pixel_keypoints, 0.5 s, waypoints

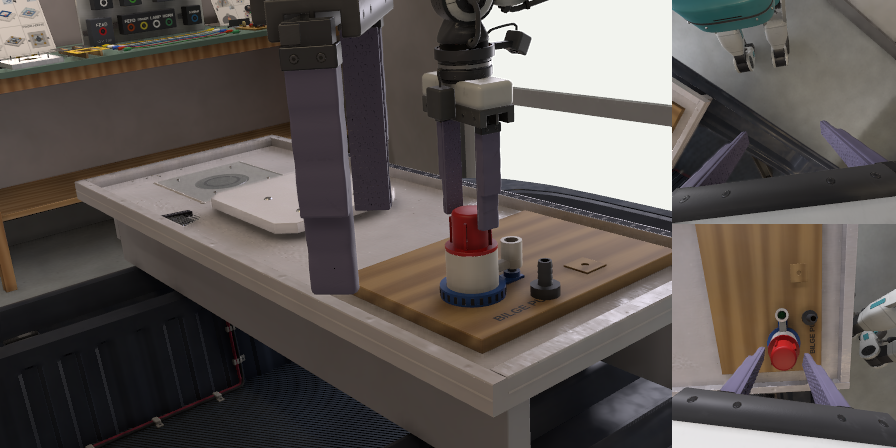R 165 -16 1066, 8 94 32, 41 26 -87, 68. L 12 1 516, 9 94 32, -18 33 -93, 128. Base. Camera 1250, -9 -94 -32

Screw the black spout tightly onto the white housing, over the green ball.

R652296485629443457678443514 L501196500 B500500500
